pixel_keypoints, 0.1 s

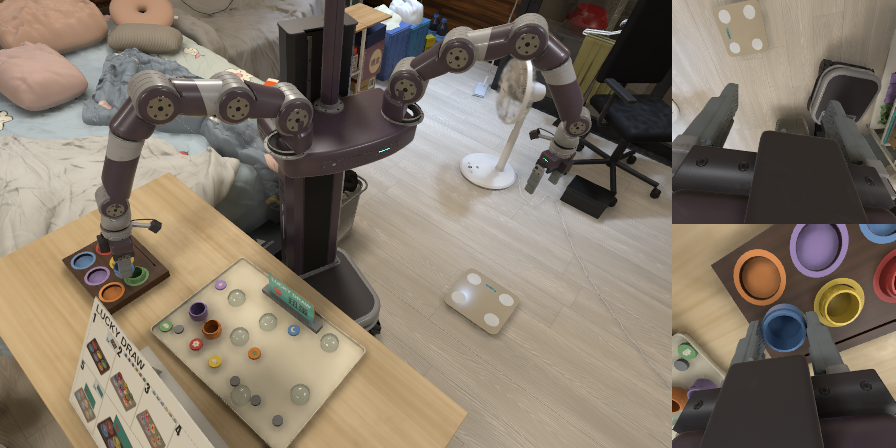R -563 110 1137, -21 73 65, -53 -64 56, 47. L 630 -123 1314, -7 68 73, -87 31 -37, 94. Base. Camera 1023, 7 -68 -73

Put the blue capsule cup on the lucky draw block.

R265502510273562512270540508 L721392500
